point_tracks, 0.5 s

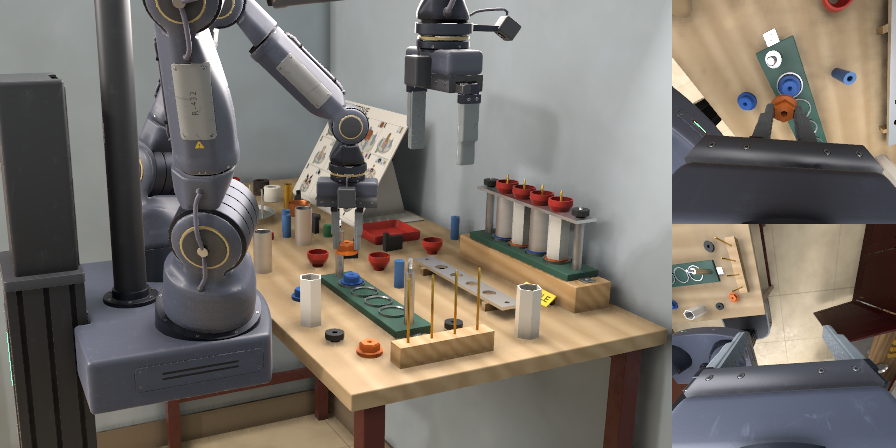R 130 -97 1062, 0 97 26, 40 24 -88, 110. L 20 34 1590, -1 96 27, 100 3 -5, 28. Base. Camera 549, 0 -97 -26
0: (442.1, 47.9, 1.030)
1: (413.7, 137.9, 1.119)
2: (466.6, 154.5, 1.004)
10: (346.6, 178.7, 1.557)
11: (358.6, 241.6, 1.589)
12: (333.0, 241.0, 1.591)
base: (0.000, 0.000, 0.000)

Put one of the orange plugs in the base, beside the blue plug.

0: (442.1, 48.0, 1.030)
1: (413.8, 137.9, 1.119)
2: (466.7, 154.5, 1.004)
10: (364.6, 211.4, 1.541)
11: (369.4, 274.4, 1.571)
12: (358.6, 274.1, 1.573)
